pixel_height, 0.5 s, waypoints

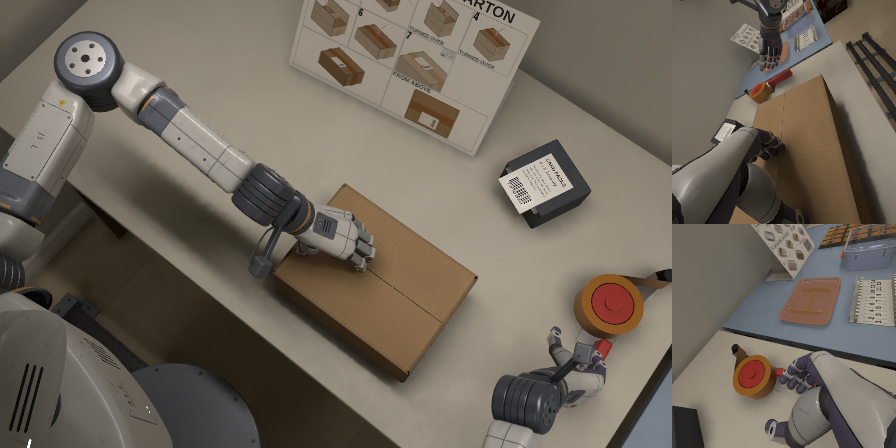R 382 1176 208, 14 65 75, 84 32 -43, 50, tips 15 15 124, 21 79 126, 4 80 125, -13 80 122, -27 82 109. L -3 1188 355, 1 100 0, -97 1 22, 86, tips 15 4 124, 21 -97 125, 4 -97 125, -13 -98 121, -28 -98 105. Base. Camera 1317, 0 94 33, 100 0 0

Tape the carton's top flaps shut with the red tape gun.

R611353100490500463501t500500500i500500500m500500500r500500500l500500500 L332258121500500501503t501500500i500500500m500495500r500500500l500500500 B500500500
